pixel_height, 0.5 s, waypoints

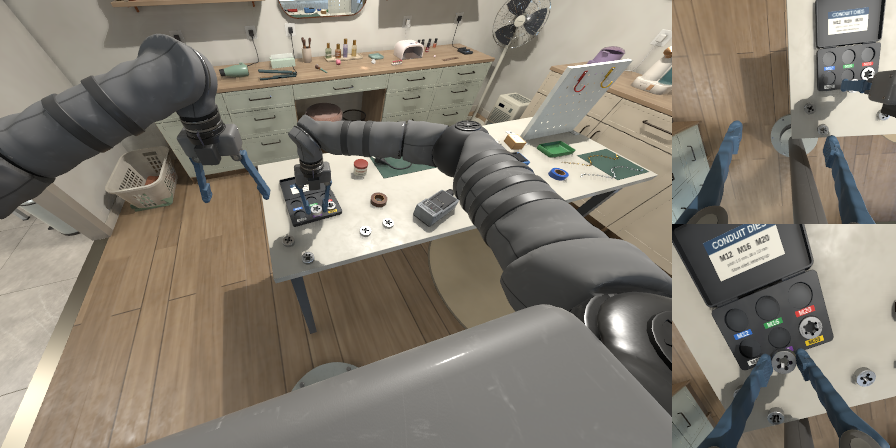R -65 542 507, 0 100 -1, 99 0 16, 37. L -238 373 393, 0 100 0, 100 0 8, 124. Camera 601, 0 78 63, 100 0 0

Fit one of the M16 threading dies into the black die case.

R314204042501495500492 L236193228
